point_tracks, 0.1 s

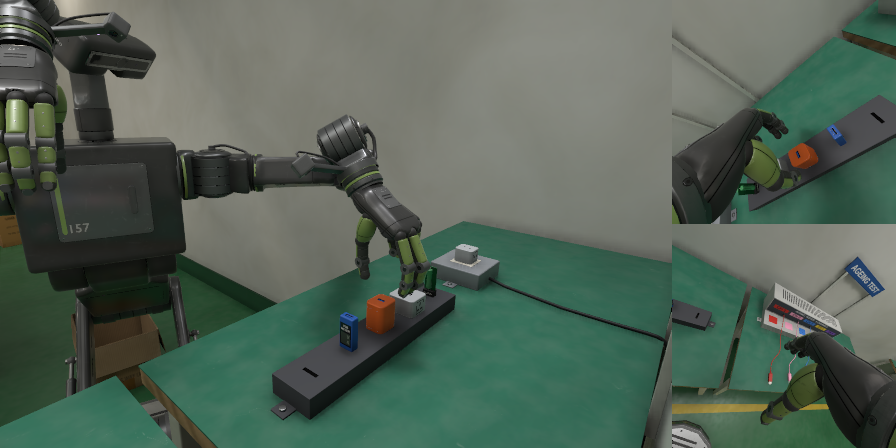R -323 -59 450, -1 96 28, 44 26 -86, 96, tips 15 -12 123, 21 106 124, 4 106 125, -13 107 122, -28 104 102. L 74 82 594, -1 96 28, -73 -20 65, 60, tips 15 -9 124, 23 -84 125, 6 -84 126, -10 -40 66, -21 -39 60. Base. Camera 358, 1 -96 -28
0: (27.3, 56.2, 0.416)
1: (57.5, 163.8, 0.500)
2: (39.5, 178.8, 0.400)
3: (0.015, -0.012, 0.123)
4: (0.021, 0.106, 0.124)
5: (0.004, 0.106, 0.125)
6: (-0.013, 0.107, 0.122)
7: (-0.028, 0.104, 0.102)
10: (387.9, 199.7, 0.560)
11: (363.3, 270.4, 0.621)
12: (406.9, 286.1, 0.568)
13: (0.015, -0.009, 0.124)
14: (0.023, -0.084, 0.125)
15: (0.006, -0.084, 0.126)
16: (-0.010, -0.040, 0.066)
17: (-0.021, -0.039, 0.060)
base: (0.000, 0.000, 0.000)

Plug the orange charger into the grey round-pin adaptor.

0: (27.1, 56.3, 0.416)
1: (57.4, 163.9, 0.499)
2: (39.3, 178.9, 0.400)
10: (386.6, 201.4, 0.559)
11: (362.0, 272.2, 0.619)
12: (405.5, 288.0, 0.567)
14: (0.023, -0.085, 0.126)
15: (0.007, -0.085, 0.126)
17: (-0.021, -0.039, 0.059)
